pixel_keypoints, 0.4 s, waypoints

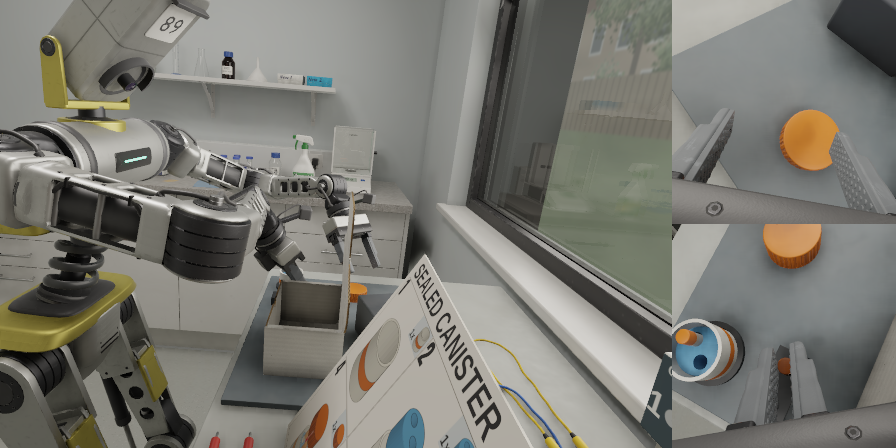R -79 120 869, 38 74 56, 59 27 -76, 11. L 61 96 954, 35 90 -26, -73 9 -68, 78. Base. Camera 424, 8 -96 -27

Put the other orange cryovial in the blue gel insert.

R435489503458548500464555506 L507491500 B500500500
